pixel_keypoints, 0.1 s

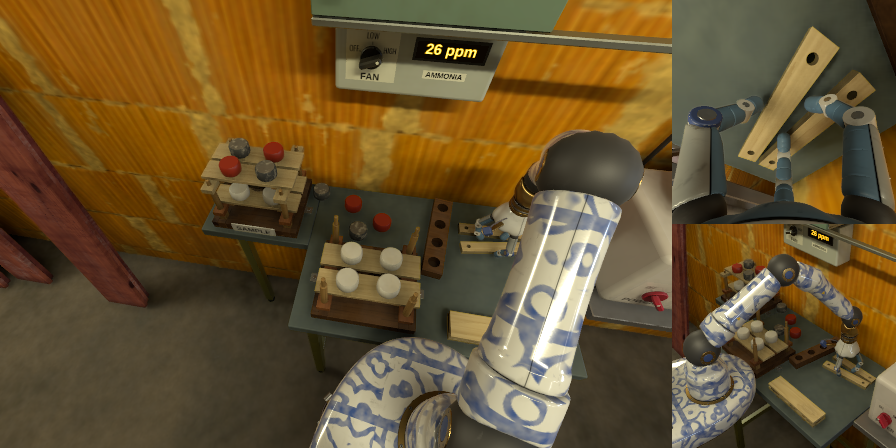R 433 48 856, -1 58 82, 1 -82 58, 54, tips 0 -35 146, 30 17 146, -30 17 146. Base. Head 18 55. Camera 1556, 0 -57 -82

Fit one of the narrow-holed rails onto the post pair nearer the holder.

R675490512659547508651509513t500500501i501501501m500501501 B500500500
